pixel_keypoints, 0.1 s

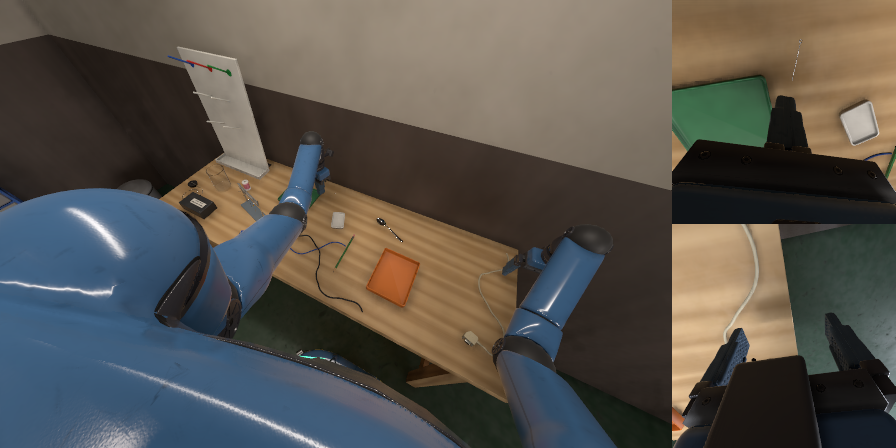R 586 165 695, 6 57 82, 89 34 -30, 94. L -63 -139 938, 9 61 79, 68 54 -49, 0. Base. Camera 713, 0 -61 -79

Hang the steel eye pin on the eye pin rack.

R715552500 L488413498492451496487445501 B500500500
